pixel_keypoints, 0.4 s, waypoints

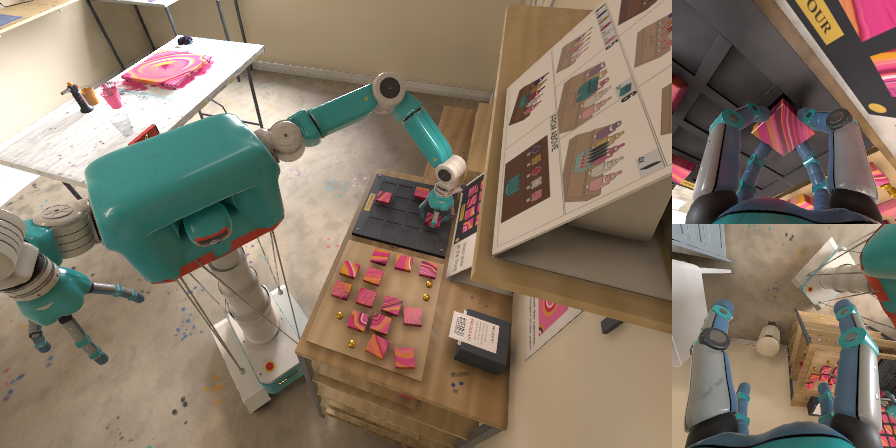R -400 159 558, 5 64 77, 83 -46 33, 126, tips 0 -73 123, 72 0 123, 0 72 123, -72 0 123. L 335 -19 1158, -1 66 75, 94 26 -22, 45, tips 0 28 123, 29 0 123, 0 -30 123, -29 0 123. Base. Camera 1781, -4 -64 -76

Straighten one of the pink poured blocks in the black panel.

R207588500209681498303608500 L605454506604495507589490504t500490497i486500495m500514496r515500495 B499500500
